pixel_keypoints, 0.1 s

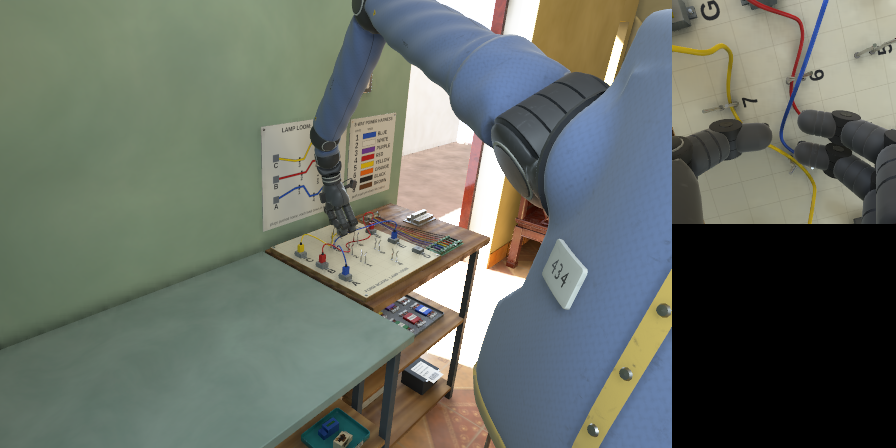R 17 20 1518, 16 85 49, 48 37 -80, 20, tips 0 -22 159, 15 20 160, -15 20 160. Base. Camera 684, 5 -92 -40

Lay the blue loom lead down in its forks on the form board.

R498466503501508506508517501t500500500i500499500m500500500 B500500500
